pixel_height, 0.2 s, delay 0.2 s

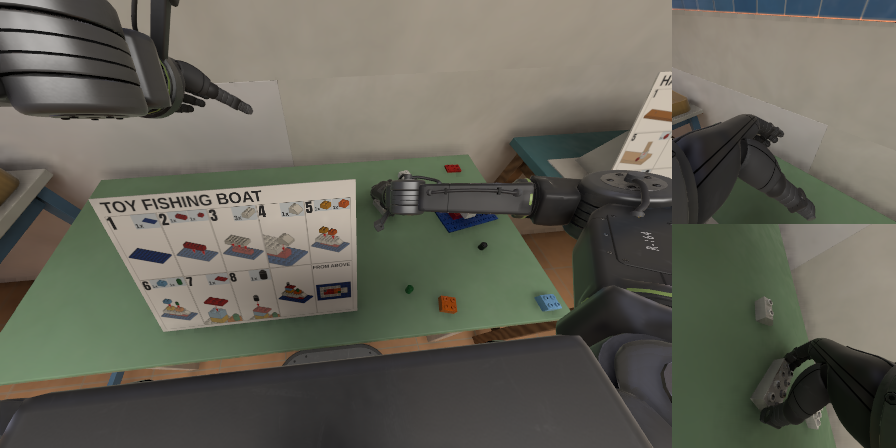R 142 516 413, 33 92 20, -52 0 85, 60, tips 13 6 105, 19 80 107, 5 77 105, -8 34 54, -18 33 49. L -166 172 340, 46 67 58, 79 -1 -61, 81, tips 13 10 103, 18 -89 104, 3 -89 105, -11 -90 102, -24 -88 86. Base. Camera 536, 0 83 56, 100 0 0

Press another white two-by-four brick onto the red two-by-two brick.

R388200038500502500483t501532495i500487501m500477496r500500497l501500496 L222096364 B500500500
